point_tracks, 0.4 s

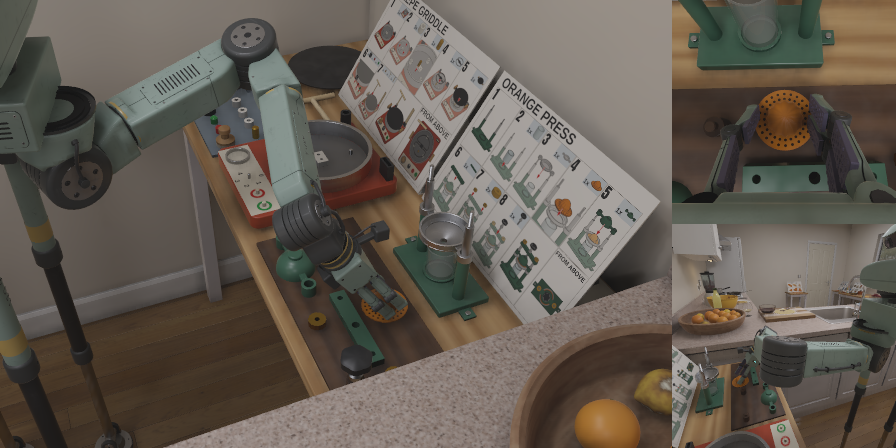R 81 116 1253, 53 48 70, 36 62 -70, 57. Base. Camera 947, 1 -76 -65
0: (346.2, 259.7, 1.169)
1: (373.5, 276.2, 1.280)
2: (392.1, 307.1, 1.226)
base: (0.000, 0.000, 0.000)

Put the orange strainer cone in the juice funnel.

0: (346.3, 259.6, 1.169)
1: (375.6, 279.7, 1.273)
2: (389.9, 303.3, 1.232)
